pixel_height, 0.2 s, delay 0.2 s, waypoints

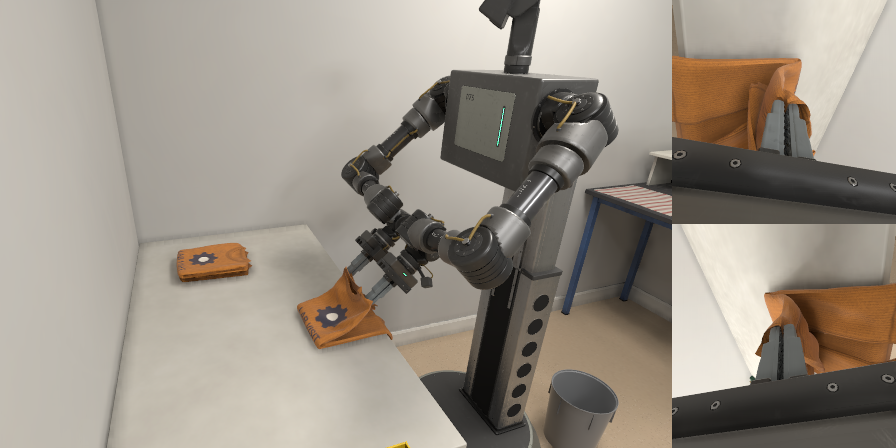R 59 618 1099, -70 67 -25, 63 75 23, 3. L 110 617 957, -70 66 -25, -63 -75 -22, 3. Base. Camera 730, 1 39 92, 100 -2 0

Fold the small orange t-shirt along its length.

R355271108498500503502 L377297108498500503497 B499500500
